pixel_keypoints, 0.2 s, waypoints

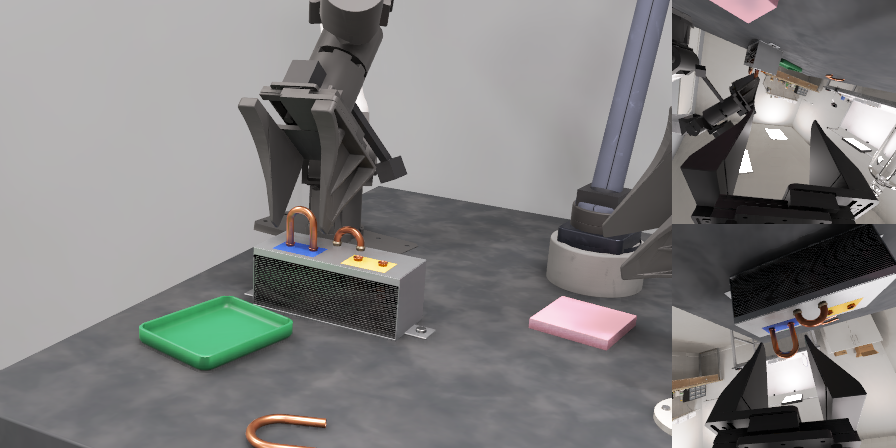R -31 -6 897, -35 85 -39, 85 11 -51, 52. L 237 20 783, -97 16 15, -7 41 -91, 75. Camera 351, 4 -95 -30

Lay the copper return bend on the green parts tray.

R511342500440491498492503505 L898499500
